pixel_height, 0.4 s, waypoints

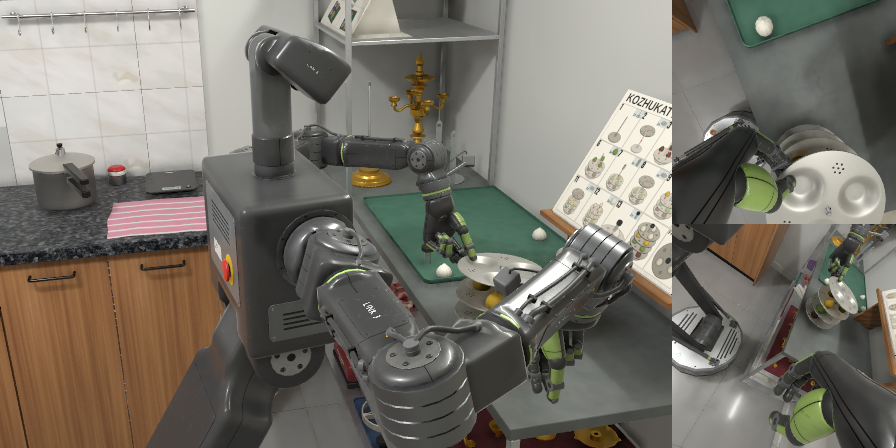R 275 578 846, 1 97 -23, -9 23 97, 18, tips 15 31 124, 23 63 126, 6 63 125, -10 40 66, -21 39 60. L 264 632 1384, 49 51 -70, 23 -86 -47, 0, tips 18 -44 122, 23 -57 125, 9 -55 124, -11 -43 55, -22 -42 51. Base. Camera 800, 0 37 93, 100 1 0

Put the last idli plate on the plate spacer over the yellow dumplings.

R547387223500500500499t500501500m500500500r500500500l500500500 L469257166504502493500t501478489i499510496m497512493r500501500l501500500 B500500500
